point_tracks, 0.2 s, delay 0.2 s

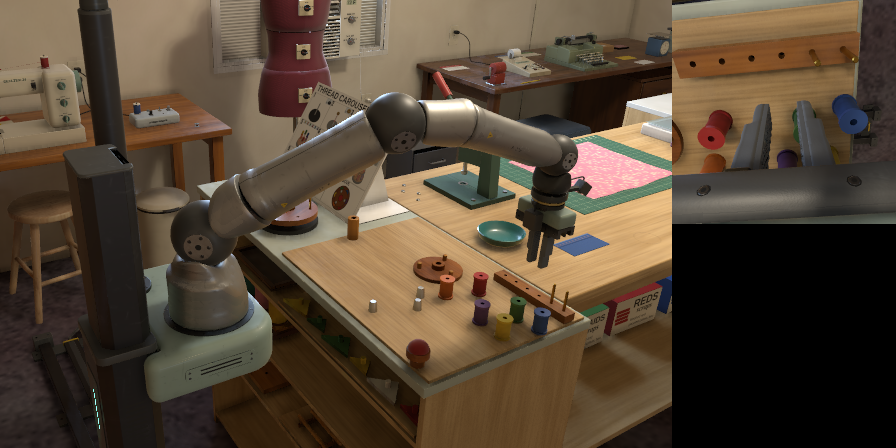R 408 70 1403, -3 90 44, 52 39 -76, 20. Base. Camera 786, 3 -90 -44
0: (546.5, 203.8, 1.350)
1: (529.4, 253.6, 1.418)
2: (544.0, 261.9, 1.388)
base: (0.000, 0.000, 0.000)

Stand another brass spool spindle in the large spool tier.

0: (565.3, 215.3, 1.346)
1: (547.7, 264.7, 1.414)
2: (562.7, 273.3, 1.384)
